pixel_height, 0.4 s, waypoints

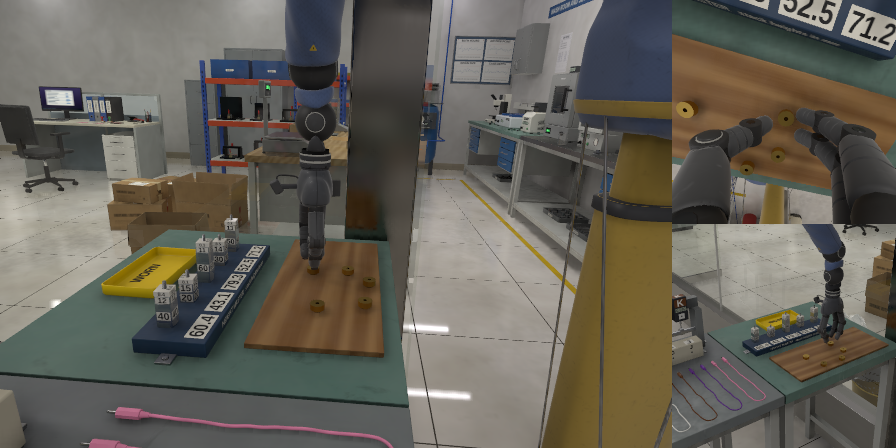R -37 317 785, 0 100 -1, -13 1 99, 29, tips 0 -27 176, 15 25 178, -15 25 178. Base. Camera 373, 1 31 95, 100 -3 0

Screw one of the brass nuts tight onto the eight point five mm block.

R313263033500501500493t500504500i500496500m500497500 B500500501
